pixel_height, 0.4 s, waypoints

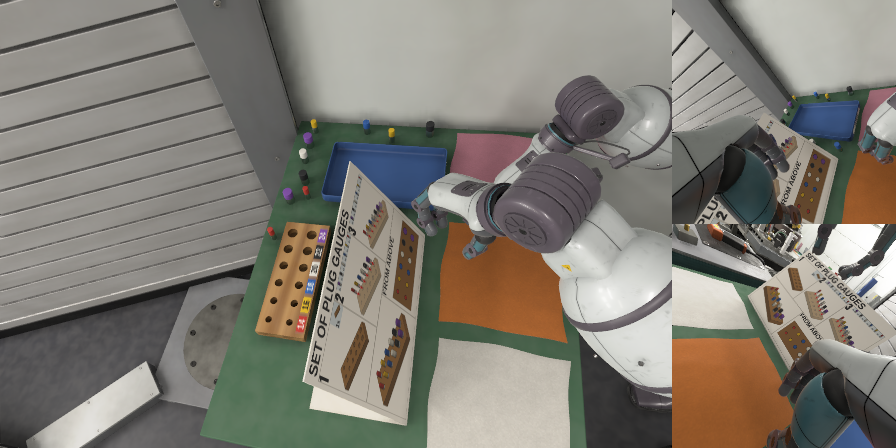R 249 827 521, -3 100 7, -90 0 -44, 48, tips 21 24 153, 30 92 155, 6 92 154. L 102 650 370, -5 100 -4, 62 0 -79, 48, tips 22 -24 153, 30 -92 155, 6 -92 154. Base. Camera 945, -12 84 53, 99 14 0

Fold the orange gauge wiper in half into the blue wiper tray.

R483223097504480501501t500500500i500500500 L522257216496526506500t500500500i500500499m500500500 B500500500
